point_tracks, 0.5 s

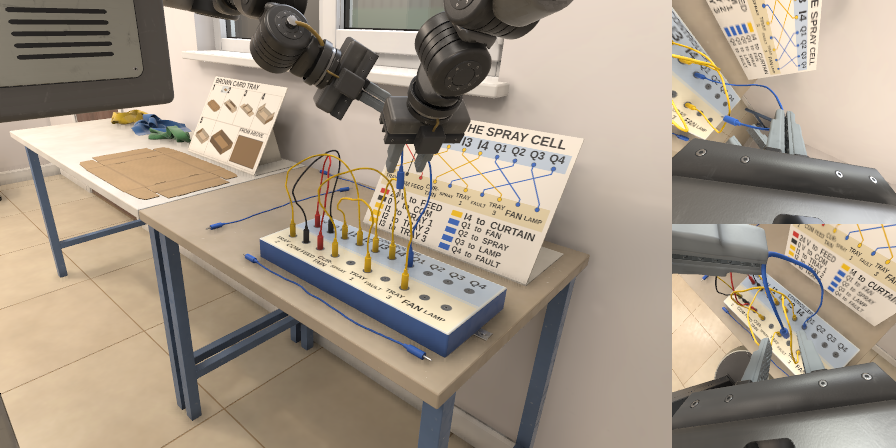R 109 -94 726, -13 50 85, 98 -4 18, 36. L 95 -187 755, 85 39 36, 51 -79 -34, 2. Base. Camera 1208, 1 -92 -40
0: (428.2, 107.0, 0.623)
1: (387.5, 162.6, 0.721)
2: (422.0, 161.9, 0.731)
10: (330.4, 69.9, 0.712)
11: (397.3, 101.6, 0.751)
12: (389.7, 113.5, 0.759)
base: (0.000, 0.000, 0.000)

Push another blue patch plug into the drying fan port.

0: (422.8, 121.1, 0.649)
1: (384.2, 173.5, 0.746)
2: (417.6, 172.7, 0.756)
10: (330.2, 69.8, 0.712)
11: (396.8, 102.1, 0.752)
12: (390.0, 112.9, 0.759)
